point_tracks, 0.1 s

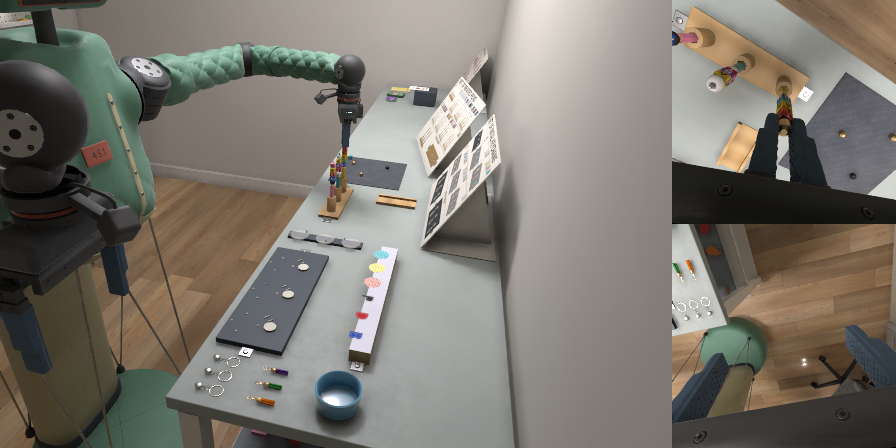R -259 96 495, -5 87 49, -23 46 -86, 110. L 28 -248 1465, -5 87 48, -6 -49 87, 11. Base. Camera 1526, 4 -87 -48
0: (53.0, 212.8, 0.437)
1: (119.5, 280.8, 0.551)
2: (32.1, 362.2, 0.439)
10: (346.8, 101.0, 1.407)
11: (343.9, 138.9, 1.479)
12: (344.7, 142.5, 1.452)
base: (0.000, 0.000, 0.000)

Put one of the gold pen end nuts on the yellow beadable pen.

0: (52.9, 213.0, 0.437)
1: (119.5, 281.0, 0.551)
2: (32.1, 362.4, 0.439)
10: (346.7, 101.1, 1.407)
11: (346.6, 138.7, 1.483)
12: (341.7, 142.8, 1.449)
